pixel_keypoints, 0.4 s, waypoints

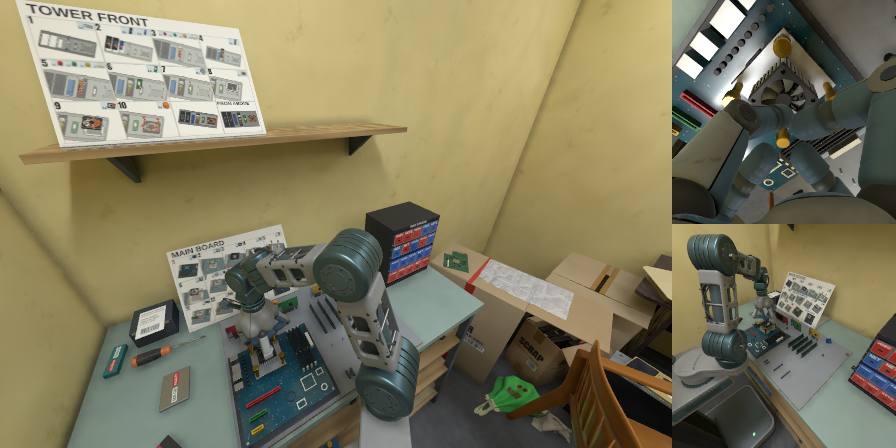R -213 350 661, 0 88 48, 86 -25 44, 3, tips 0 -2 156, 20 0 126, 0 21 126, -21 0 126. Base. Camera 739, 0 -88 -48

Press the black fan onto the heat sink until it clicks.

R421637508425679510430675504t500502501i501500500m500500498r500500499 B500500500
